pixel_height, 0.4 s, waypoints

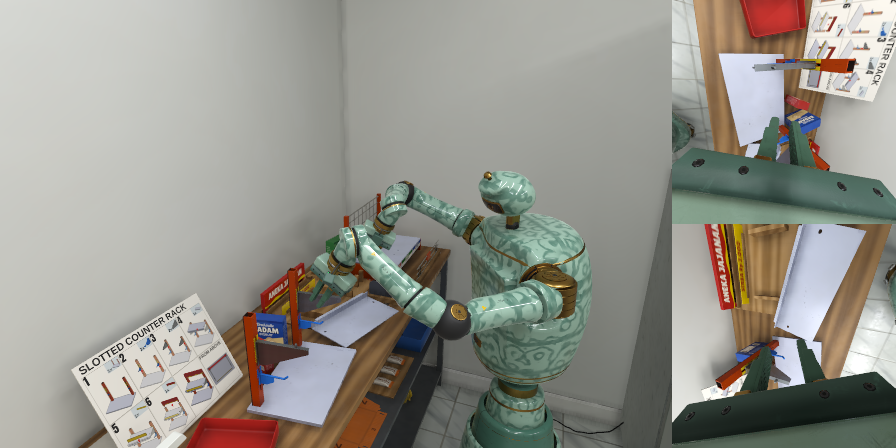R 80 592 1424, -44 88 17, 88 46 -11, 36. L -67 568 1077, -48 85 21, -72 -51 47, 15. Base. Camera 900, -1 31 95, 100 3 0

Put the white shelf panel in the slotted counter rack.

R357260277506448497500 L317299332 B500500500
